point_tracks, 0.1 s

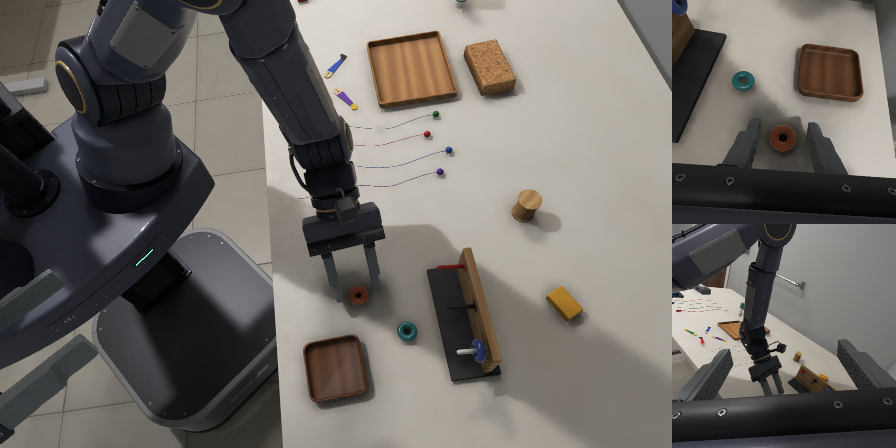R -233 78 402, 72 -62 32, 62 34 -71, 110. L 32 97 718, 23 94 26, -97 24 -2, 48. Camera 711, -10 -46 -88
0: (-83.4, 422.3, 0.363)
1: (44.4, 281.7, 0.448)
2: (76.6, 356.7, 0.356)
10: (338.2, 212.2, 0.686)
11: (334.3, 292.8, 0.717)
12: (377.8, 282.0, 0.719)

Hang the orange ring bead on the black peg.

0: (-83.5, 422.1, 0.363)
1: (44.4, 281.6, 0.448)
2: (76.3, 356.4, 0.356)
10: (338.7, 216.0, 0.695)
11: (334.8, 295.4, 0.726)
12: (377.8, 284.7, 0.727)
